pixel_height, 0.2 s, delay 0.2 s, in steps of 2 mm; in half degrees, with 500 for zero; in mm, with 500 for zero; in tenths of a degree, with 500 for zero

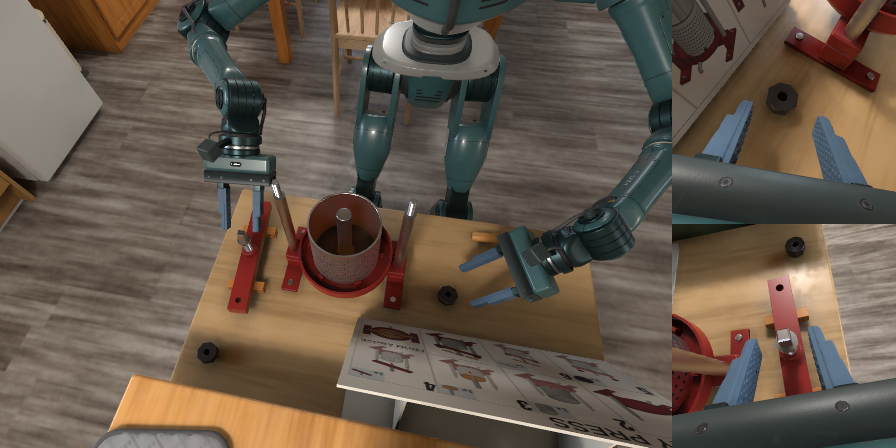R -190 571 339, -9 72 -69, -99 -1 11, 45. L 215 643 246, -73 67 -10, -14 -1 99, 57. Base. Camera 1472, -4 86 50, 100 4 0

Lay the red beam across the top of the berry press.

R241232444 L472283415 B500500500
